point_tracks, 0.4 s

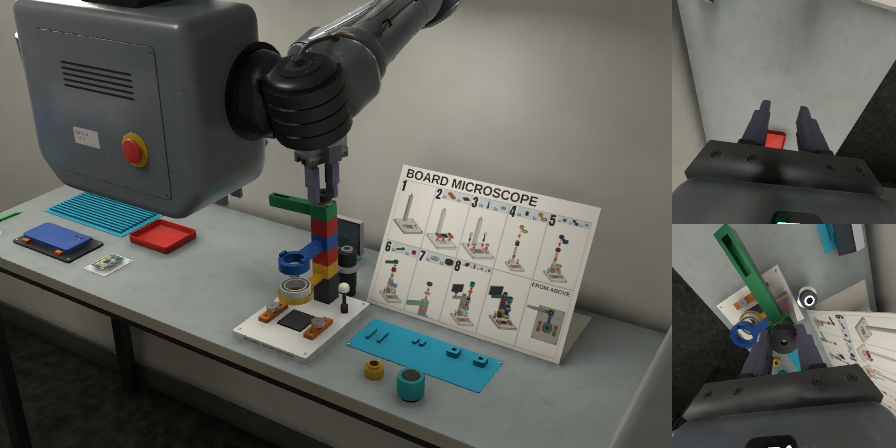R -26 -61 1624, 2 90 44, 79 -29 54, 34. L -236 -64 1811, 2 90 44, -55 38 -75, 38. Base. Camera 914, -2 -90 -44
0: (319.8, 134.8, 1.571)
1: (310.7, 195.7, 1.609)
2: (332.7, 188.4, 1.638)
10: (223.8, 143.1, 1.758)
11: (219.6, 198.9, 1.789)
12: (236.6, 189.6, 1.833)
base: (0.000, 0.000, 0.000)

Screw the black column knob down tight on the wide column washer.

0: (320.6, 134.9, 1.570)
1: (311.5, 191.2, 1.628)
2: (332.5, 193.2, 1.618)
10: (224.0, 143.3, 1.758)
11: (219.8, 199.1, 1.789)
12: (236.8, 189.7, 1.833)
